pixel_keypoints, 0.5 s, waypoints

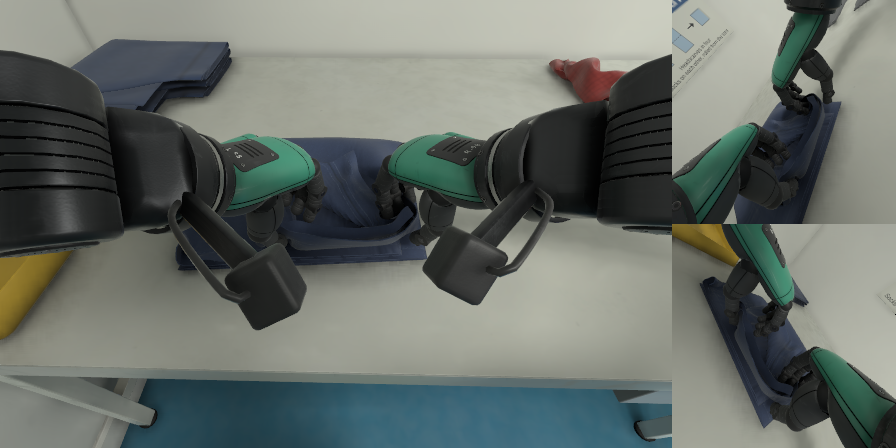R 76 -3 339, 0 49 87, -57 -71 40, 27, tips 14 26 125, 20 68 125, 4 68 126, -13 67 122, -28 70 109. L -47 1 330, 0 47 88, -58 72 -39, 28, tips 15 -25 124, 21 -68 126, 4 -68 125, -12 -68 122, -27 -69 109. Base. Head 0 26. Camera 1073, 0 -66 -75

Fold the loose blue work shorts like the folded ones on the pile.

R600384474583537457556496464t500500500i500500500m500500500r500500500l500500500 L434394461440548444466506454t500500500i500501500m500501500r500500500l500500500 B501500500
